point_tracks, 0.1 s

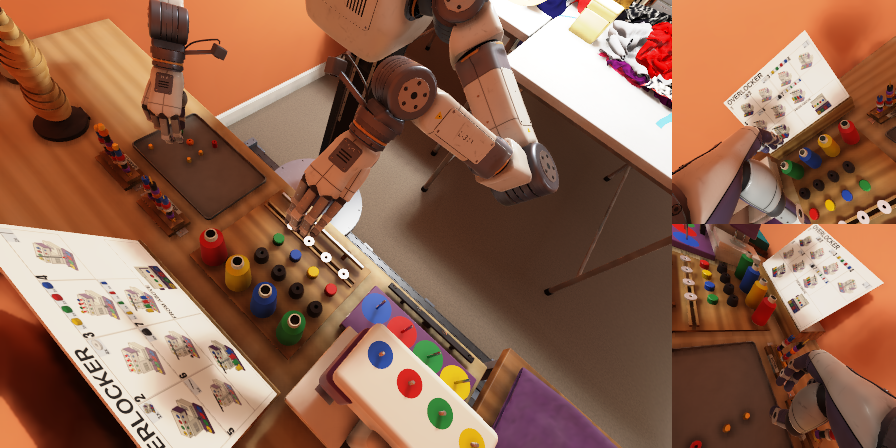R -369 -217 803, -22 49 84, -4 86 -51, 27, tips 15 26 124, 24 68 125, 6 68 125, -10 41 66, -21 39 59. L -32 -39 578, -22 48 85, 65 -57 50, 96, tips 15 12 123, 21 -106 124, 4 -106 125, -13 -107 122, -28 -104 102. Base. Camera 1550, 22 -48 -85
0: (167.9, 88.2, 0.702)
1: (180.4, 123.1, 0.815)
2: (174.9, 137.7, 0.791)
3: (0.015, 0.026, 0.124)
4: (0.024, 0.068, 0.125)
5: (0.006, 0.068, 0.125)
6: (-0.010, 0.041, 0.066)
7: (-0.021, 0.039, 0.059)
10: (331.3, 152.8, 0.476)
11: (338.5, 181.9, 0.606)
12: (291.7, 219.2, 0.549)
13: (0.015, 0.012, 0.123)
14: (0.021, -0.106, 0.124)
15: (0.004, -0.106, 0.125)
16: (-0.013, -0.107, 0.122)
17: (-0.028, -0.104, 0.102)
base: (0.000, 0.000, 0.000)

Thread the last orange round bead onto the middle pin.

0: (173.2, 81.9, 0.750)
1: (184.5, 115.5, 0.863)
2: (179.5, 129.1, 0.839)
10: (331.4, 152.7, 0.476)
11: (338.6, 181.8, 0.606)
12: (291.8, 219.1, 0.549)
